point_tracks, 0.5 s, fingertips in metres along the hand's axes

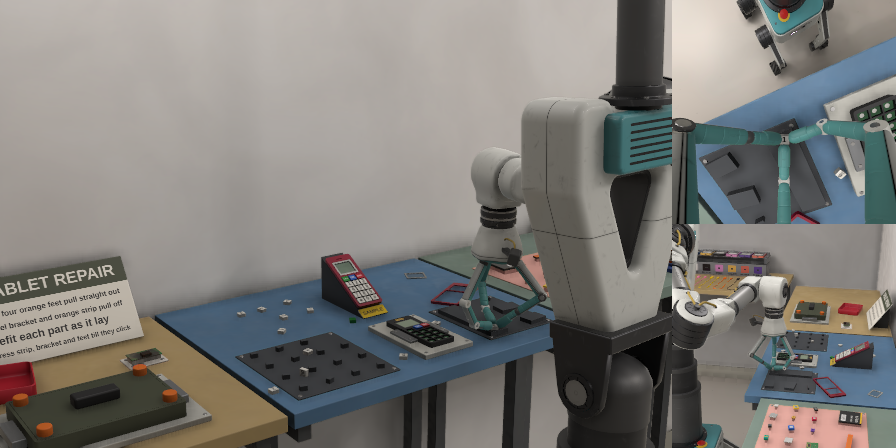R 272 196 1630, 1 97 26, -94 -8 33, 9, tips 0 -10 167, 11 7 168, -8 5 167. Base. Camera 608, -1 -97 -26
0: (495.1, 270.6, 1.599)
1: (500.8, 337.9, 1.626)
2: (484.1, 335.8, 1.635)
3 thumb: (0.000, -0.010, 0.167)
4 index: (0.011, 0.007, 0.168)
5 middle: (-0.008, 0.005, 0.167)
base: (0.000, 0.000, 0.000)

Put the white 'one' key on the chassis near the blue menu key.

0: (484.5, 260.9, 1.590)
1: (489.0, 327.2, 1.623)
2: (475.0, 328.1, 1.620)
3 thumb: (0.000, -0.009, 0.167)
4 index: (0.009, 0.006, 0.167)
5 middle: (-0.007, 0.004, 0.167)
